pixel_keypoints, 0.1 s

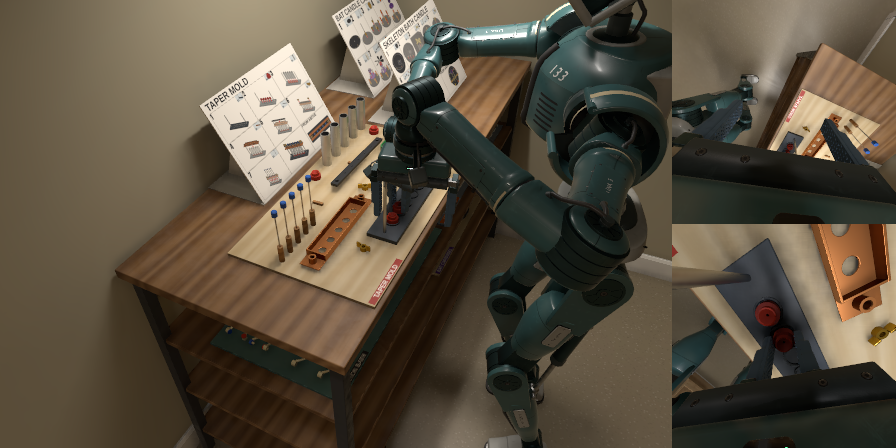R 156 -49 1342, 6 76 64, -72 -41 56, 29. L 130 -19 917, 5 76 64, -95 -15 26, 110. Base. Camera 1742, -5 -76 -65

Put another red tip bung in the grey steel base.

R562412502567476504556467500 B500500500
